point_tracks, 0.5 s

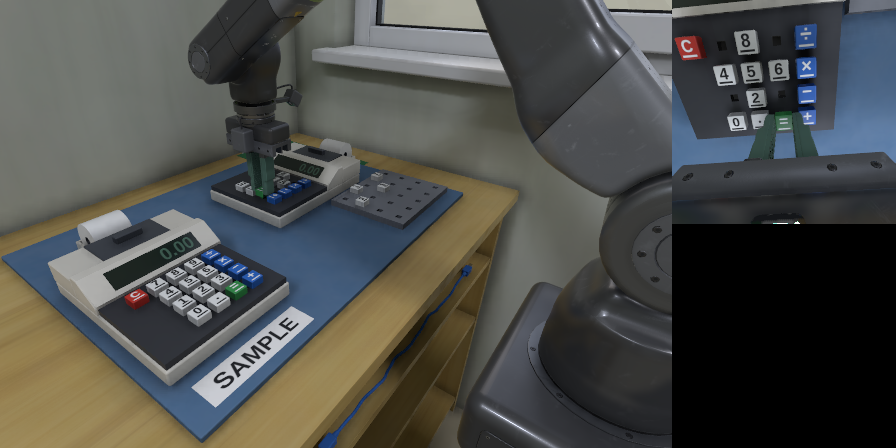R -135 -71 733, -1 86 50, 81 30 -51, 19. Base. Camera 377, 1 -86 -50
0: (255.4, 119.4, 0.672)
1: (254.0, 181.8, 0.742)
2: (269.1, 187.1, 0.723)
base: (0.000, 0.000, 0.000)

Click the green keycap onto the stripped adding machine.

0: (255.9, 119.5, 0.673)
1: (251.6, 180.8, 0.747)
2: (272.6, 188.2, 0.719)
